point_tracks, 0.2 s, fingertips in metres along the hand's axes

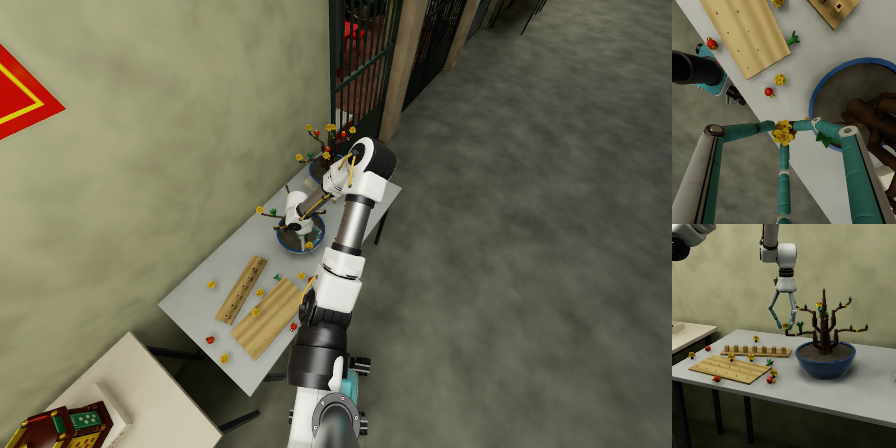R -123 98 1119, 6 58 81, 13 -81 57, 32, tips 0 -22 199, 19 11 198, -19 12 199. Base. Head -83 58. Camera 1256, 0 -53 -85
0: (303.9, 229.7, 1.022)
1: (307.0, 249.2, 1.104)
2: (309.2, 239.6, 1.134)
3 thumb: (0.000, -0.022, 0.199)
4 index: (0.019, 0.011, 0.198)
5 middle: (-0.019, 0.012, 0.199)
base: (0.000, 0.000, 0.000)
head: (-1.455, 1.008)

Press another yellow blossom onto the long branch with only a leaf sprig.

0: (304.5, 232.0, 1.034)
1: (307.9, 249.7, 1.121)
2: (309.4, 242.9, 1.142)
3 thumb: (0.000, 0.000, 0.192)
4 index: (-0.009, -0.005, 0.187)
5 middle: (0.010, -0.005, 0.187)
head: (-1.454, 1.008)
